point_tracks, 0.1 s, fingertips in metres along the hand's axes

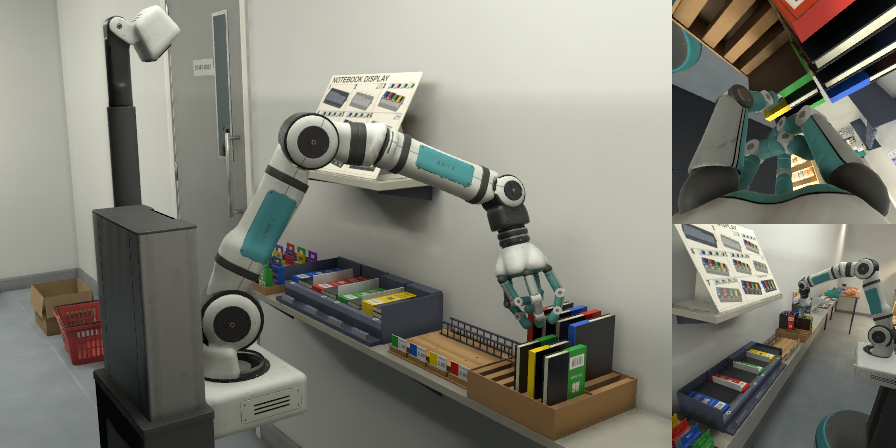R 386 185 1372, 23 97 -13, 50 -23 -83, 38, tips 0 -25 147, -15 4 117, 17 23 146, -16 23 146, 20 7 90. Base. Camera 637, -2 -98 -19
0: (518.2, 258.3, 1.388)
1: (523.4, 320.4, 1.396)
2: (545.7, 316.8, 1.347)
3 thumb: (0.000, -0.025, 0.147)
4 index: (-0.015, 0.004, 0.117)
5 middle: (0.017, 0.023, 0.146)
6 ring: (-0.016, 0.023, 0.146)
7 little: (0.020, 0.007, 0.090)
base: (0.000, 0.000, 0.000)

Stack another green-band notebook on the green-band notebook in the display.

0: (518.3, 260.3, 1.388)
1: (523.5, 322.4, 1.396)
2: (545.7, 318.9, 1.348)
4 index: (-0.018, 0.005, 0.112)
7 little: (0.020, 0.007, 0.094)
